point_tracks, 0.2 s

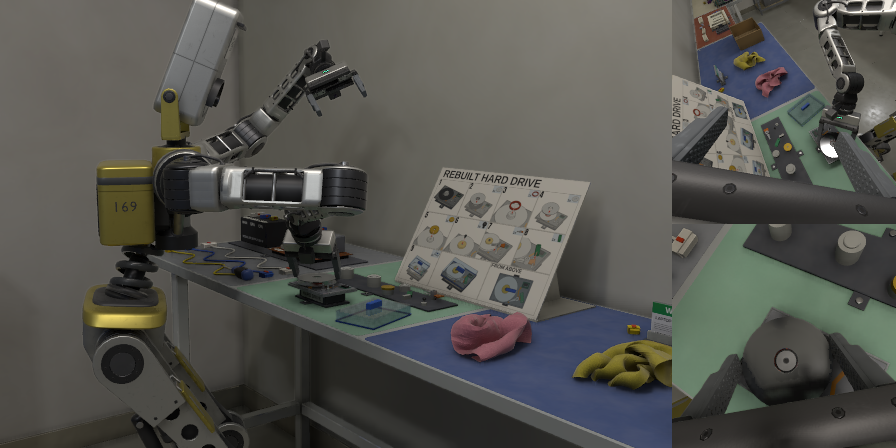R -45 113 1799, 14 70 70, 97 4 -23, 91. L 12 -303 1898, 30 65 -70, -92 40 -2, 110. Base. Camera 1259, 0 -99 -16
0: (307.2, 235.7, 1.715)
1: (293.1, 269.9, 1.812)
2: (338.7, 272.3, 1.786)
10: (325.7, 75.4, 1.982)
11: (315.6, 110.7, 1.897)
12: (363.8, 89.9, 1.899)
base: (0.000, 0.000, 0.000)

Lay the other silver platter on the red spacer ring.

0: (307.3, 237.6, 1.716)
1: (293.7, 271.7, 1.812)
2: (338.3, 274.1, 1.787)
10: (325.7, 75.3, 1.982)
11: (315.6, 110.7, 1.896)
12: (363.8, 89.9, 1.899)
